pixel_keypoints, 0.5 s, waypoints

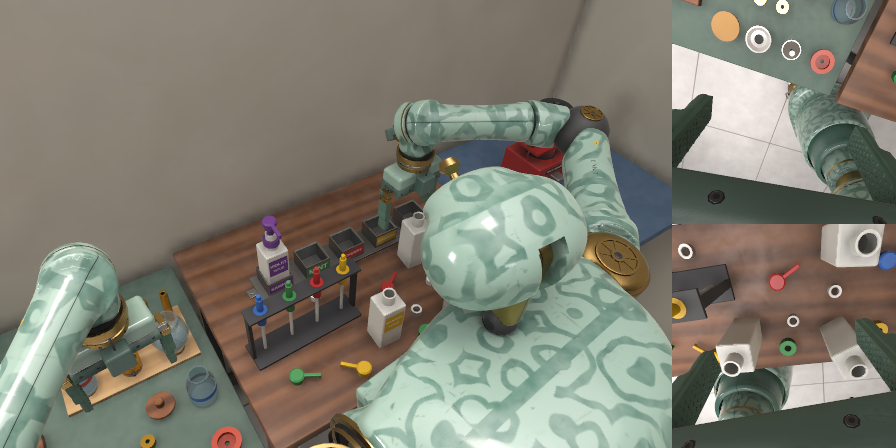R 141 -28 1058, -3 71 71, 79 -42 45, 110. L -285 210 720, -1 71 71, 79 -42 44, 110. Base. Camera 993, 2 -71 -71

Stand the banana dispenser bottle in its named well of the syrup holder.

R573423492548507501584478485 L268652502337688501247766501
